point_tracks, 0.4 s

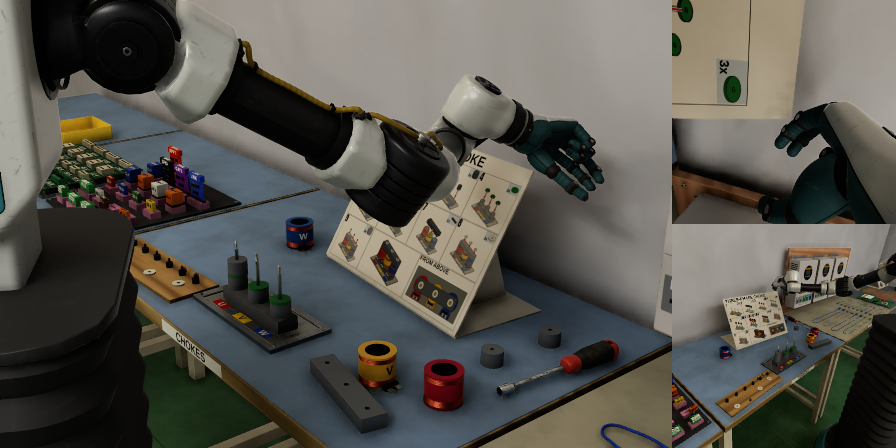R 377 -57 1335, 69 71 -13, 49 -33 81, 49, tips 15 15 124, 24 79 125, 6 79 126, -10 40 66, -22 39 59. Base. Camera 663, -1 -94 -35
0: (527.6, 129.7, 1.350)
1: (579.1, 192.0, 1.307)
2: (591.1, 178.4, 1.363)
3: (0.015, 0.015, 0.124)
4: (0.024, 0.079, 0.125)
5: (0.006, 0.079, 0.126)
6: (-0.010, 0.040, 0.066)
7: (-0.022, 0.039, 0.059)
base: (0.000, 0.000, 0.000)

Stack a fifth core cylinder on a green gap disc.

0: (549.8, 167.5, 1.334)
1: (585.8, 242.4, 1.302)
2: (598.0, 228.8, 1.359)
4: (0.024, 0.078, 0.125)
